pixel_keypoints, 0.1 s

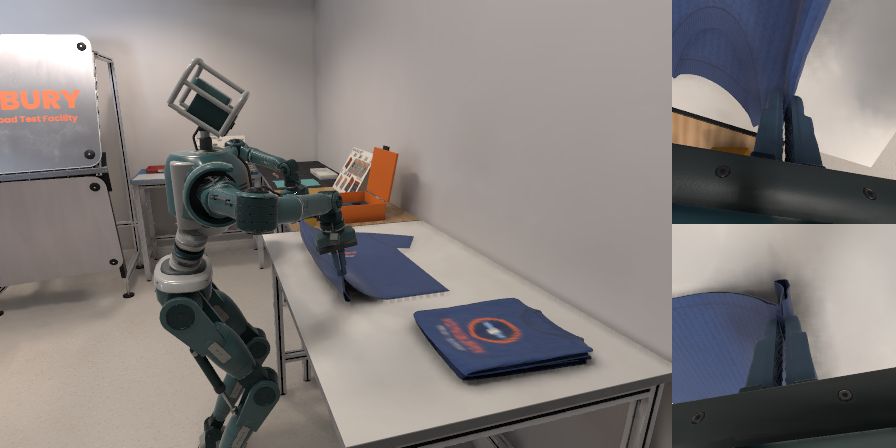R 15 134 1234, 17 93 33, -95 25 -21, 5. L -152 -34 1810, 18 93 33, -94 26 -21, 5. Base. Camera 581, -1 -96 -28

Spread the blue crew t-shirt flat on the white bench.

R492519500505573500494578499 L454451500455493500464490501 B500500500
